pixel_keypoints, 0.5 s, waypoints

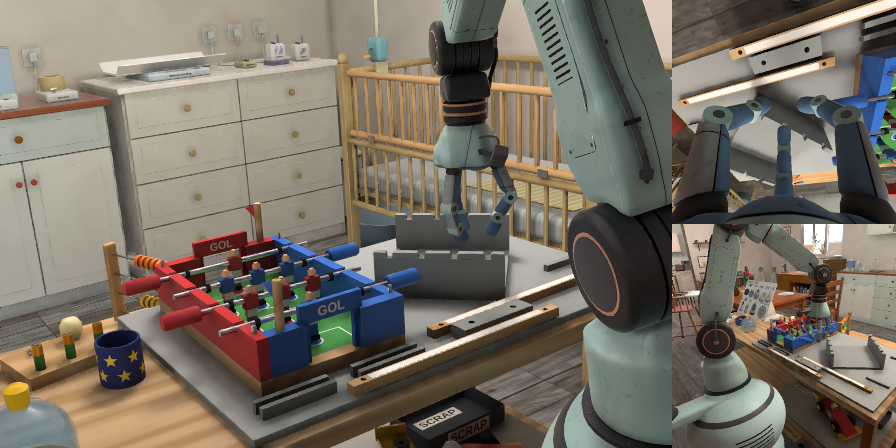R 192 4 1129, 11 96 27, -97 5 23, 36, tips 0 -26 147, 23 13 147, -22 13 146. Base. Camera 489, -7 -95 -29

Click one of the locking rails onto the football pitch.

R677425539694550524663537553t500500500i500500499m500500500 B500500500
